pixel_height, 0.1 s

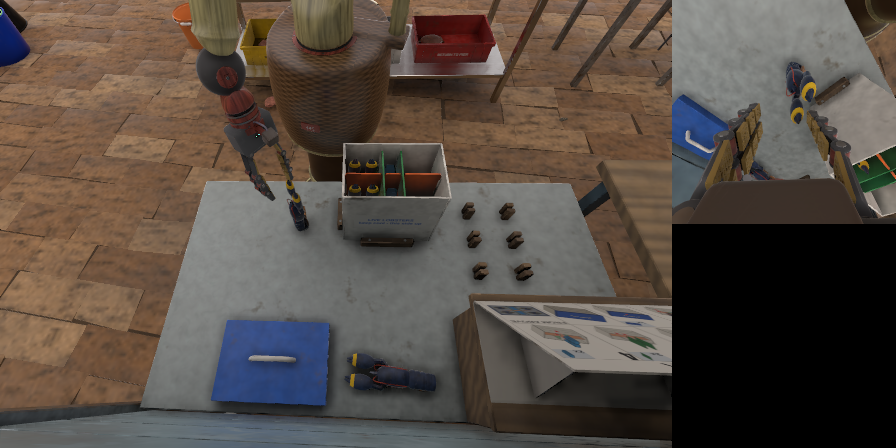R -168 601 450, 17 97 -16, 67 0 74, 60. Base. Camera 821, -3 88 48, 100 4 0

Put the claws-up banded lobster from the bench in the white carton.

R281179221510518508500 B500500500
